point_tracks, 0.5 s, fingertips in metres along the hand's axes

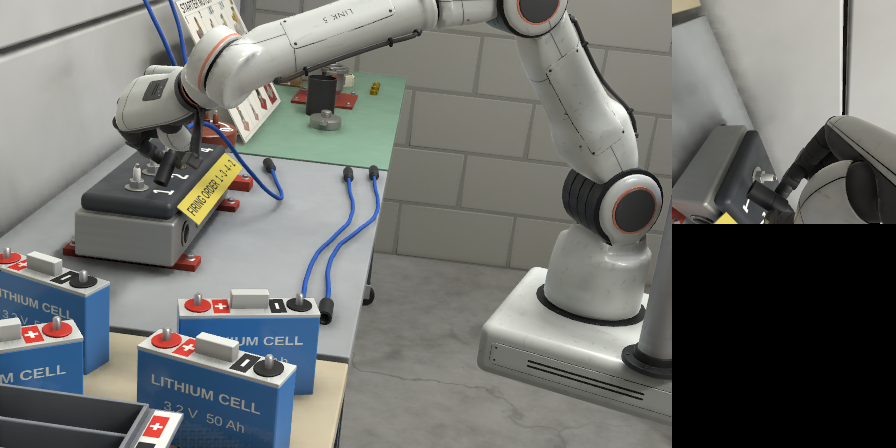R -256 -102 1386, 6 42 90, -95 -24 18, 4, tips 22 49 176, 22 85 178, 9 63 89, -14 60 80, -31 60 73. Base. Camera 592, 9 -94 -34
0: (148.3, 114.5, 1.277)
1: (174.9, 157.8, 1.384)
2: (160.5, 154.2, 1.388)
3 thumb: (0.022, 0.049, 0.176)
4 index: (0.022, 0.085, 0.178)
5 middle: (0.009, 0.063, 0.089)
6 ring: (-0.014, 0.060, 0.080)
7 little: (-0.031, 0.060, 0.073)
base: (0.000, 0.000, 0.000)

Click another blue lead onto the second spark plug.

0: (132.2, 116.4, 1.303)
1: (160.4, 131.5, 1.422)
2: (148.1, 129.3, 1.423)
3 thumb: (0.026, 0.084, 0.161)
4 index: (0.029, 0.049, 0.162)
6 ring: (-0.014, 0.060, 0.079)
7 little: (-0.030, 0.059, 0.073)
